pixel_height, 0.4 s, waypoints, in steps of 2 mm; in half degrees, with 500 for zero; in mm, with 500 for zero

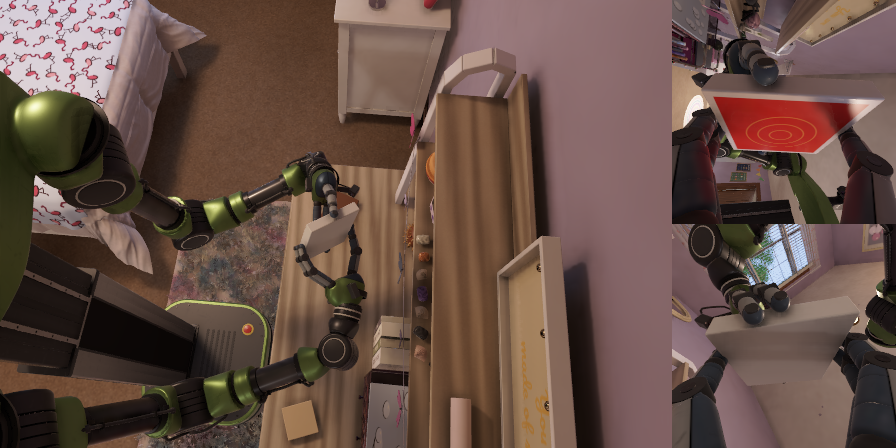R -23 998 334, -39 -32 86, -82 -29 -48, 113, tips 0 -70 146, 12 60 148, -12 60 148. L -17 983 359, 8 -22 -97, 20 -95 23, 122, tips 0 68 147, 12 -71 147, -12 -72 147. Camera 1539, 0 94 35, 100 0 0

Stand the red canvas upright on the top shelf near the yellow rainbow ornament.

R324242270500500500505t500497500i500504500m500503500 L326227278500500500478t500486503i500511504m500517504
